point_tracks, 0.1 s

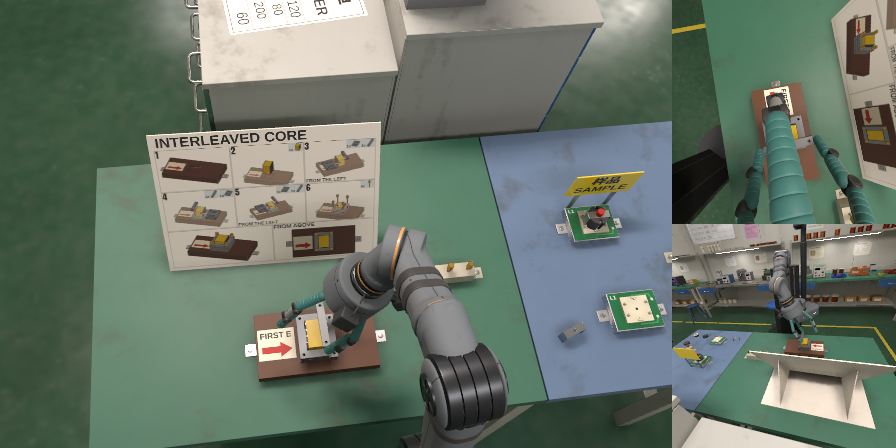R -44 177 1217, -48 45 76, -58 -81 11, 98. Base. Camera 2088, 5 -45 -89
0: (342.7, 297.4, 1.126)
1: (329.3, 349.3, 1.211)
2: (291.3, 294.9, 1.224)
base: (0.000, 0.000, 0.000)

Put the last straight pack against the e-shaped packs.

0: (355.5, 301.5, 1.140)
1: (339.1, 350.0, 1.224)
2: (306.6, 300.5, 1.239)
